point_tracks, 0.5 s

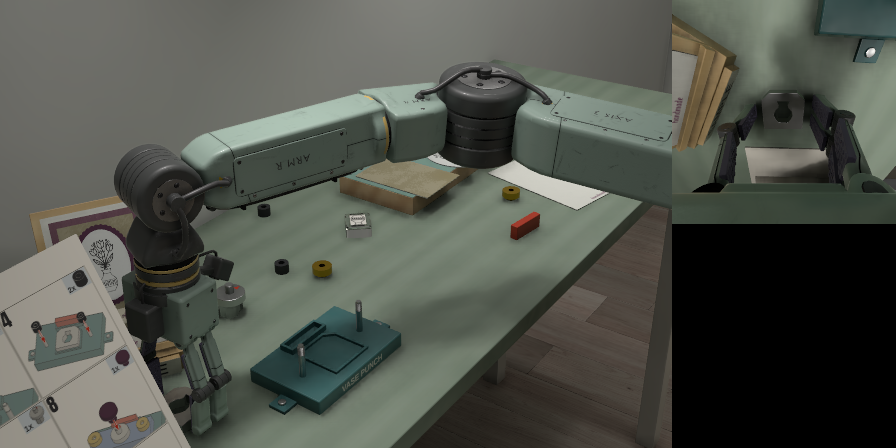R -165 185 1004, 1 89 45, 81 26 -52, 69. Base. Camera 660, -4 -87 -48
0: (169.7, 300.1, 0.950)
1: (149.8, 382.4, 1.027)
2: (211.0, 412.1, 0.980)
base: (0.000, 0.000, 0.000)

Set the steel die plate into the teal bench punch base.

0: (169.5, 300.1, 0.950)
1: (159.2, 387.0, 1.020)
2: (201.0, 407.3, 0.987)
